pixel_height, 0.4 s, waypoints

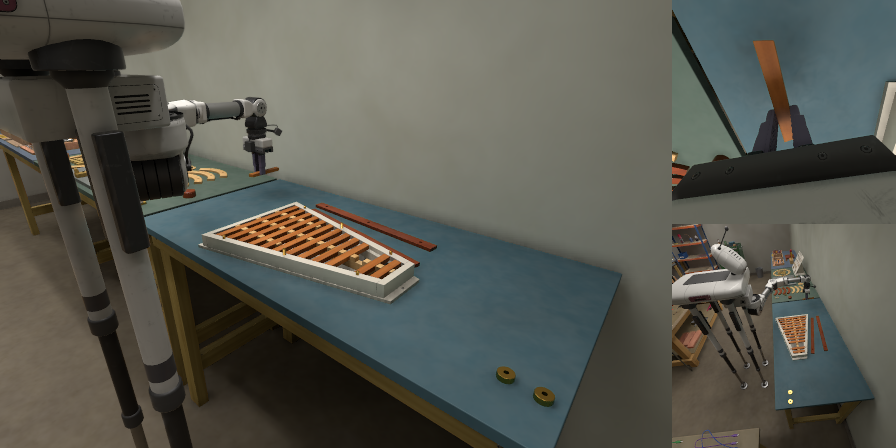R -281 363 1366, 0 100 0, 76 1 -65, 18. Base. Camera 468, 0 39 92, 100 1 0

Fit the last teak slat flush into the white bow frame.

R273180103500500500482 B500500500
